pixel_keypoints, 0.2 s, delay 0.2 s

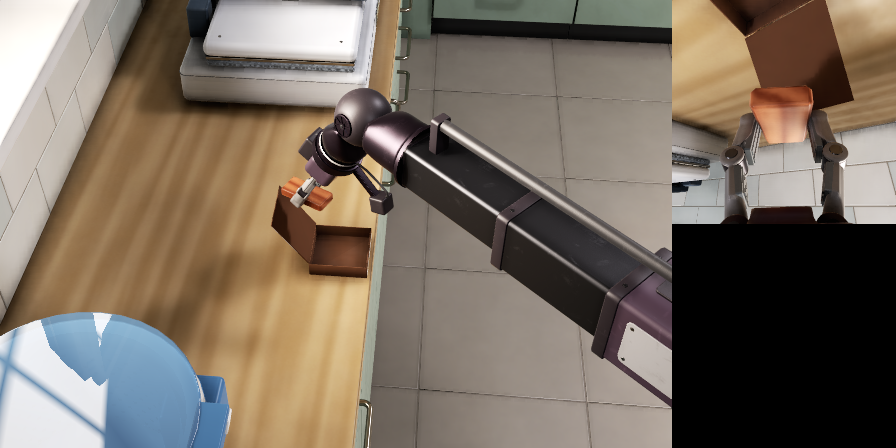R -40 -48 1365, -38 44 81, -55 59 -58, 33. Camera 1057, -2 -71 -70

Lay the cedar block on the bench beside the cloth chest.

R472394495463437498438458506
